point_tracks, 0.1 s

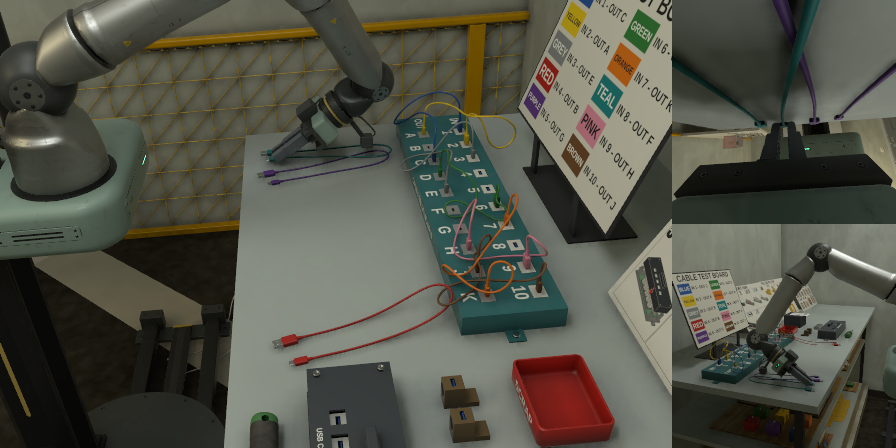R -107 -135 1363, -78 56 27, 10 55 -83, 10. Camera 656, -5 -83 -55
0: (327.8, 114.1, 1.330)
1: (278.1, 148.4, 1.375)
2: (278.7, 155.7, 1.350)

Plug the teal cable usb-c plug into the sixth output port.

0: (329.2, 101.4, 1.310)
1: (280.2, 139.3, 1.352)
2: (280.6, 144.1, 1.336)
